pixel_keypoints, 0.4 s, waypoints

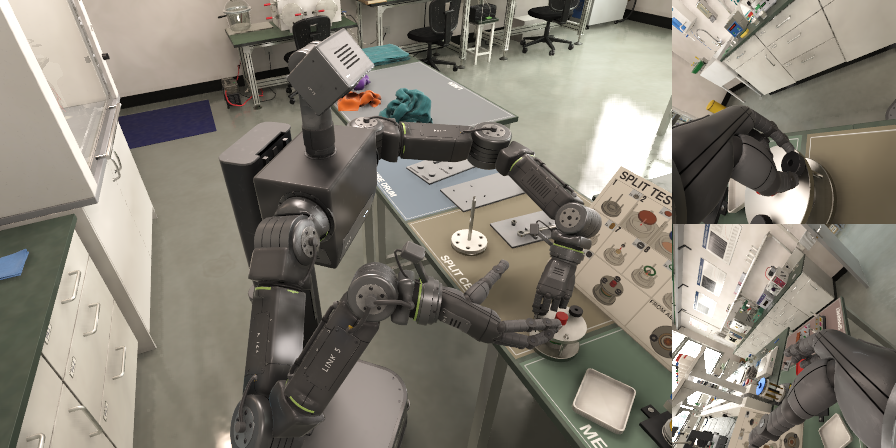R 252 94 578, 91 -34 25, 42 72 -56, 81, tips 13 -10 103, 18 89 104, 3 90 105, -11 90 102, -24 88 86. L 449 181 953, 8 80 60, 57 -52 63, 10, tips 7 -22 104, 18 -53 105, 6 -38 58, -8 -35 52, -18 -34 47. Base. Camera 852, -8 -79 -60

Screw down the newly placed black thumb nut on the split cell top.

R612658500664561500714652500 L715561500705618496702627503t493494500i507504500m500500499r500500499l500500500 B500500500
